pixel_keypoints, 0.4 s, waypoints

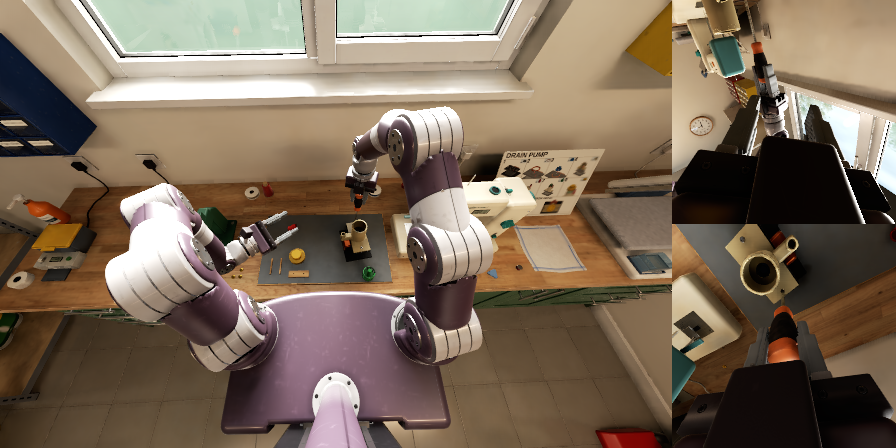R 80 -91 790, -1 50 86, -96 -24 13, 31. L -154 -3 732, 79 -49 38, -56 -83 9, 54. Base. Camera 889, 0 -52 -86

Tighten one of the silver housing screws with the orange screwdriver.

R525427505525463507519460503 L419526500 B500500500
